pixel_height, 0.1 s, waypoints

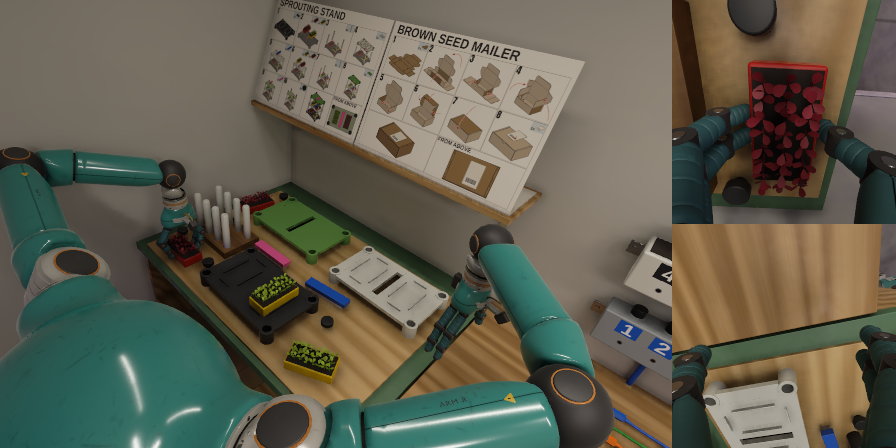R 306 646 567, -1 100 0, -80 -1 -60, 126, tips 0 -75 146, 12 74 147, -12 74 147. L -372 736 898, 0 100 0, -68 0 -73, 53, tips 0 35 146, 12 -34 147, -12 -34 147. Base. Camera 768, 5 57 82, 100 -8 0

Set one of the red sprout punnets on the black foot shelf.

R457332123500498500500 L182245044500501500484t500491498i500507499m500507499 B500500500
